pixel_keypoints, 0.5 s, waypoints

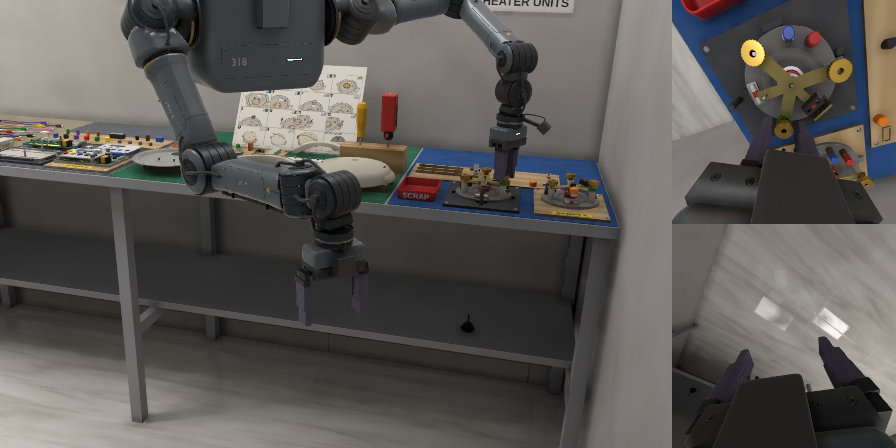R -6 148 1176, -2 94 34, -86 15 -48, 94. L 427 -127 1738, -2 94 34, 72 -22 66, 33. Base. Camera 531, 2 -94 -34

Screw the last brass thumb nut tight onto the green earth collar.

R497530500 L671354500661420504671428497 B500500500
